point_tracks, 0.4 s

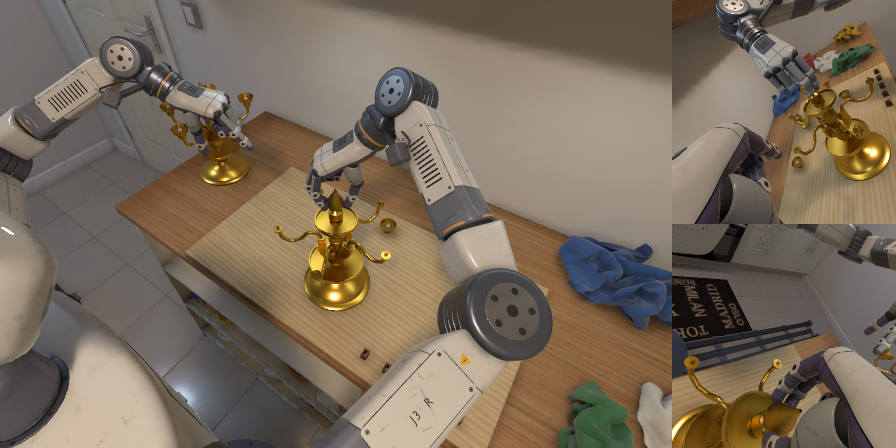R -1 -41 669, 1 68 74, -100 -1 2, 27, tips 15 26 124, 24 67 125, 6 68 125, -10 40 65, -21 39 59. L -219 -153 736, 29 69 67, -93 4 36, 64, tips 15 8 124, 15 -99 126, 6 -43 74, -10 -40 66, -22 -39 59. Base. Camera 1603, -1 -67 -74
0: (334.1, 145.6, 0.580)
1: (347.5, 200.4, 0.669)
2: (321.9, 200.3, 0.669)
3: (0.015, 0.026, 0.124)
4: (0.024, 0.067, 0.125)
5: (0.006, 0.068, 0.125)
6: (-0.010, 0.040, 0.065)
7: (-0.021, 0.039, 0.059)
10: (193.1, 91.1, 0.656)
11: (208.7, 149.0, 0.751)
12: (243.4, 144.0, 0.721)
13: (0.015, 0.008, 0.124)
14: (0.015, -0.099, 0.126)
15: (0.006, -0.043, 0.074)
16: (-0.010, -0.040, 0.066)
17: (-0.022, -0.039, 0.059)
base: (0.000, 0.000, 0.000)

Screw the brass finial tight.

0: (333.6, 145.7, 0.581)
1: (341.9, 203.2, 0.664)
2: (327.6, 197.7, 0.675)
3: (0.016, 0.046, 0.118)
4: (0.023, 0.057, 0.123)
5: (0.006, 0.058, 0.121)
6: (-0.010, 0.040, 0.060)
7: (-0.020, 0.039, 0.055)
10: (193.1, 90.9, 0.656)
11: (208.7, 148.9, 0.751)
12: (243.4, 143.9, 0.721)
14: (0.015, -0.101, 0.125)
17: (-0.021, -0.039, 0.059)
